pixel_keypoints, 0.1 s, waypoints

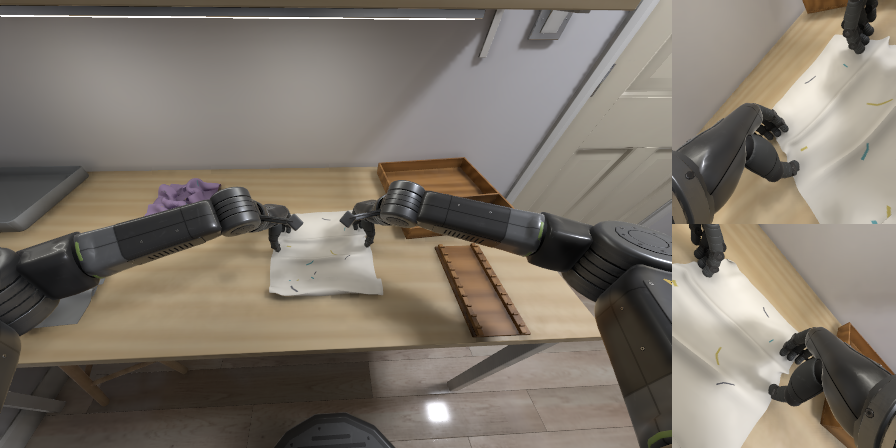R 72 27 640, -2 68 73, -32 -70 64, 50, tips 15 15 124, 21 79 125, 4 80 125, -13 80 122, -28 82 109. L -144 37 628, 0 68 74, -19 72 -66, 50, tips 15 -14 125, 21 -79 126, 4 -79 125, -12 -80 121, -28 -82 109. Base. Head -3 36. Camera 498, 1 -69 -72

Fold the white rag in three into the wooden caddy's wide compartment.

R529467505530530504520502504t500500500i500500500m500500500r500500500l500500500 L437473505441535509449509500t500499500i500499500m500500500r500500500l500500500 B500500500 E501504
